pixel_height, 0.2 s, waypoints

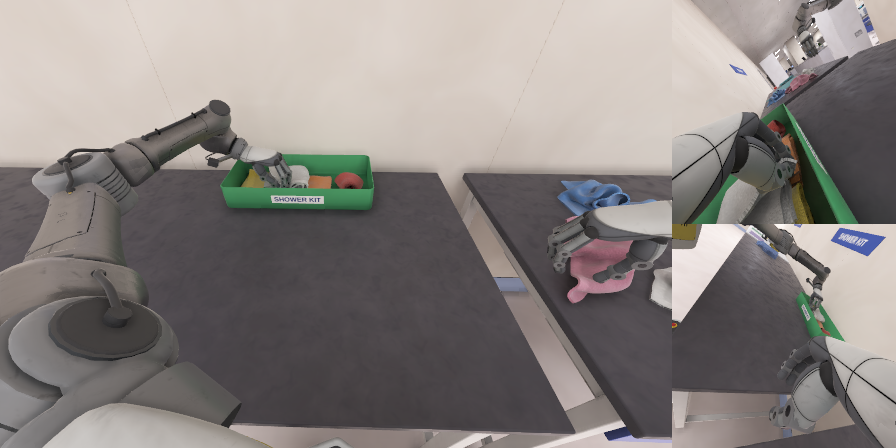R 421 346 271, 0 100 1, -86 0 51, 40, tips 14 23 134, 25 79 135, 6 79 135, -11 80 131. L -172 438 670, 34 94 -2, -94 34 4, 0, tips 18 -47 132, 25 -60 135, 5 -59 134, -11 -54 131. Base. Head 29 41. Camera 493, 0 66 75, 100 0 0

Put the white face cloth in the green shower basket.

R581269147500500500499t500500500i500501500m500500500r500501500 L279183064500503505500t504466481i496524488m500511494r500500500 B500500500
